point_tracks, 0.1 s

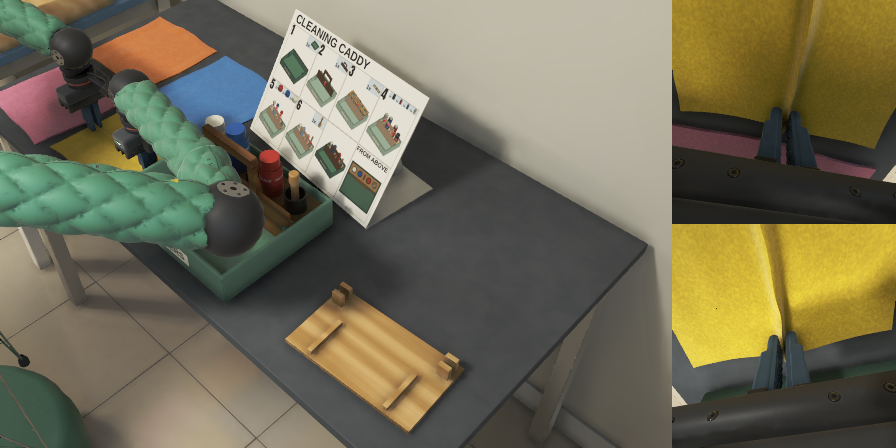R -412 -123 1656, 1 69 72, 70 -52 49, 6. L -570 -236 1764, 0 69 73, -70 52 -49, 7. Base. Camera 1929, 0 -69 -72
0: (138.7, 124.7, 1.569)
1: (144.4, 170.2, 1.649)
2: (154.0, 164.6, 1.662)
10: (80.9, 81.1, 1.677)
11: (88.7, 125.6, 1.758)
12: (98.5, 120.4, 1.771)
base: (0.000, 0.000, 0.000)

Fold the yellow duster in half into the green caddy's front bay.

0: (138.6, 125.0, 1.571)
1: (145.9, 169.9, 1.652)
2: (153.3, 165.5, 1.662)
10: (81.1, 81.9, 1.679)
11: (88.6, 126.5, 1.759)
12: (98.7, 121.2, 1.773)
